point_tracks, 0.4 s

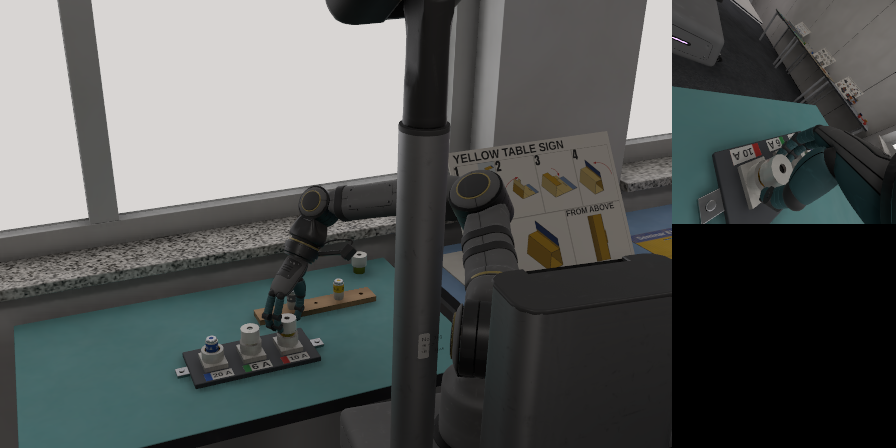R -88 176 1416, -1 91 41, -65 31 -70, 39, tips 12 13 105, 20 65 105, 6 65 105. Base. Camera 792, -1 -92 -40
0: (285.0, 260.8, 1.367)
1: (297.4, 313.4, 1.437)
2: (274.9, 326.2, 1.396)
3: (0.012, 0.013, 0.105)
4: (0.020, 0.065, 0.105)
5: (0.006, 0.065, 0.105)
base: (0.000, 0.000, 0.000)

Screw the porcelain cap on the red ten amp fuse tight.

0: (284.8, 262.3, 1.369)
1: (289.0, 314.8, 1.439)
2: (284.6, 328.5, 1.395)
3: (0.012, 0.022, 0.105)
4: (0.020, 0.063, 0.105)
5: (0.006, 0.063, 0.105)
